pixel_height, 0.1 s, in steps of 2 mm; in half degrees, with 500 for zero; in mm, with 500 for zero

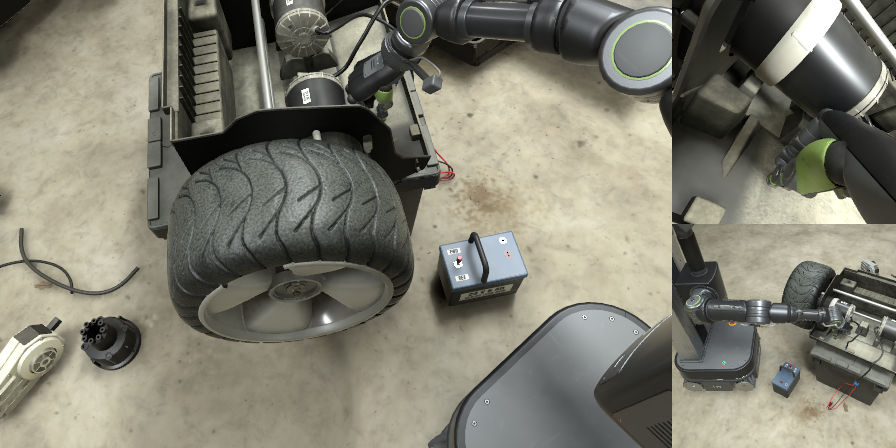R -5 733 606, 14 99 1, -99 14 3, 0, tips 16 40 114, 20 60 112, 7 50 70, -12 46 63, -26 44 58. Camera 1119, -9 88 47, 99 10 0

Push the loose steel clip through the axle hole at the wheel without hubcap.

R374115192500500500501t500500500i499502501m500500500r500500500l500500500
